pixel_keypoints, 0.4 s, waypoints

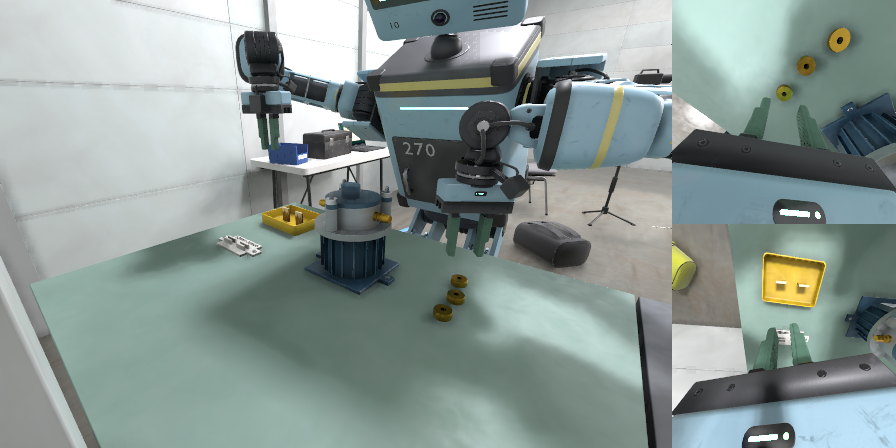R -164 -197 760, 1 93 37, 92 13 -37, 18. L 228 43 541, 0 93 36, -100 -1 3, 38. Base. Camera 311, -1 -93 -36

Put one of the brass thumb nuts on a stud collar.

R429302500 L633489544606579539637580541 B500500500
